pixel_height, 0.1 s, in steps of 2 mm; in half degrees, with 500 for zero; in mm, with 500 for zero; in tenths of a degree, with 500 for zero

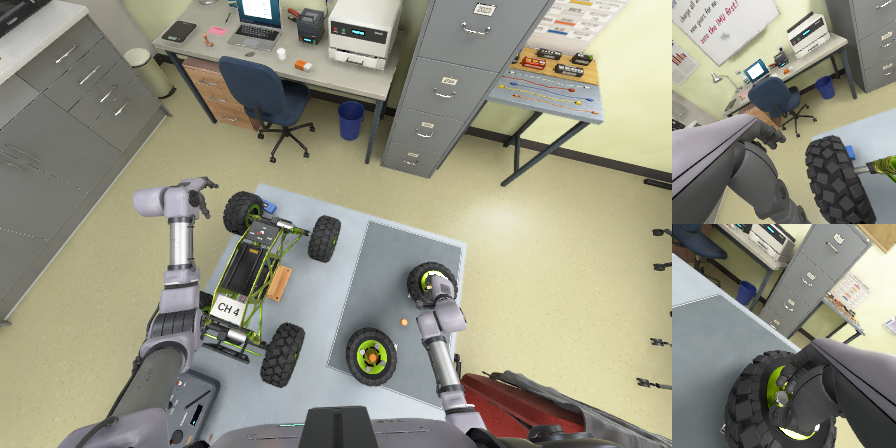R 360 910 85, 0 100 0, 33 0 94, 25, tips 15 27 124, 22 67 125, 5 67 125, -11 40 66, -27 37 60. L -439 700 361, 0 100 0, 4 0 -100, 96, tips 15 12 123, 26 -105 124, 5 -106 125, -16 -106 122, -40 -102 103. Base. Camera 1773, 0 93 36, 100 0 0

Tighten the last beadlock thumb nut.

R427287431500454501501t500500500i500500500m500500500r500500500l500501499 L209199536500500500500 B500500500
